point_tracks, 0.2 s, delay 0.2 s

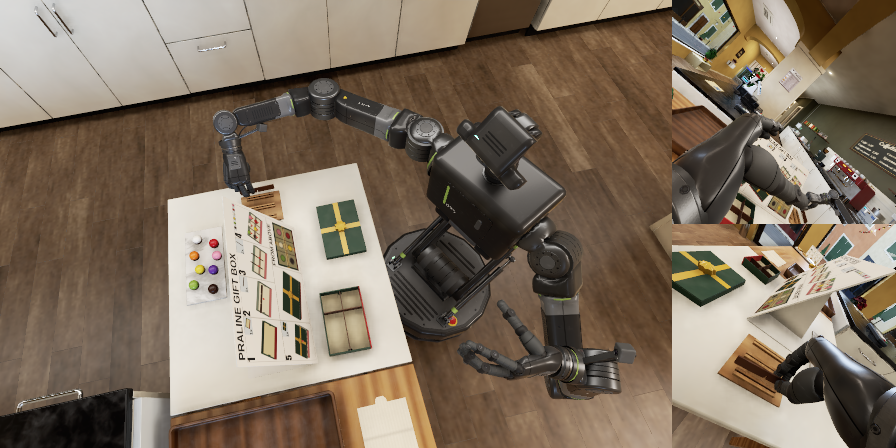R -278 -110 1202, 5 52 85, 19 83 -52, 0, tips 15 41 124, 24 53 126, 7 54 125, -9 40 59, -21 40 53. L 276 186 684, -69 -67 29, 71 -51 49, 96, tips 15 12 123, 21 -106 124, 4 -106 125, -13 -107 122, -28 -104 102. Base. Camera 1940, -4 -43 -90
0: (238.1, 164.1, 1.100)
1: (248.1, 186.2, 1.207)
2: (248.6, 191.1, 1.197)
3: (0.015, 0.041, 0.124)
4: (0.024, 0.053, 0.126)
5: (0.007, 0.054, 0.125)
6: (-0.009, 0.040, 0.059)
7: (-0.021, 0.040, 0.053)
10: (541.9, 376.7, 0.650)
11: (501.8, 305.3, 0.713)
12: (469.6, 346.4, 0.656)
13: (0.015, 0.012, 0.123)
14: (0.021, -0.106, 0.124)
15: (0.004, -0.106, 0.125)
16: (-0.013, -0.107, 0.122)
17: (-0.028, -0.104, 0.102)
base: (0.000, 0.000, 0.000)

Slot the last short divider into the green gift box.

0: (238.3, 162.6, 1.092)
1: (247.7, 185.0, 1.199)
2: (248.1, 189.9, 1.189)
3: (0.016, 0.051, 0.121)
4: (0.023, 0.047, 0.124)
5: (0.006, 0.051, 0.123)
6: (-0.010, 0.041, 0.057)
7: (-0.021, 0.041, 0.051)
10: (541.9, 376.7, 0.650)
11: (501.8, 305.3, 0.713)
12: (469.5, 346.4, 0.656)
